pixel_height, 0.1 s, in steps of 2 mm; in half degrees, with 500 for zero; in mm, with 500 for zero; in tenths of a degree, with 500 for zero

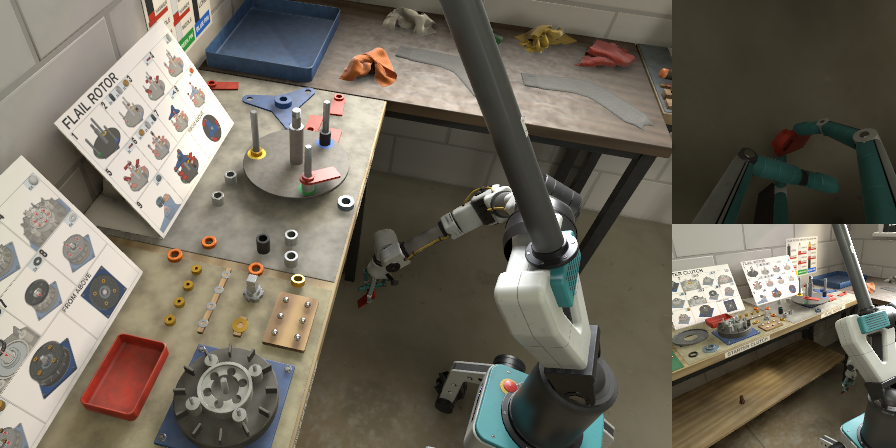R 216 1542 1093, -5 100 0, -99 -5 -9, 52, tips 0 54 154, 21 7 197, -21 7 197. Base. Camera 1624, 4 73 68, 100 -5 0

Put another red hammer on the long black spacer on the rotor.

R371292048500500500485t500500500i483498495m516498495 B500500500
